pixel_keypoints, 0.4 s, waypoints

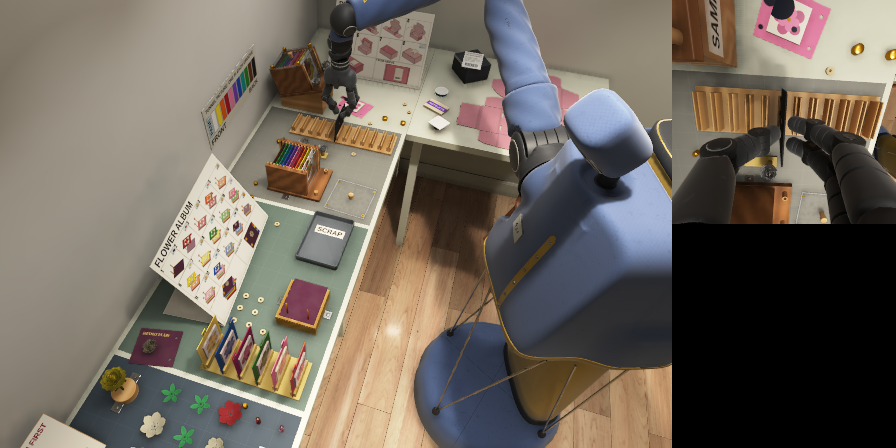R 16 -402 1704, 1 62 78, 95 23 -20, 7, tips 0 -16 177, 15 14 178, -15 14 178. Base. Camera 1204, 1 -62 -78

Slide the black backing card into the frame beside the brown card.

R503287503501329502506331503t500502500i500498500m500499500 B500500500
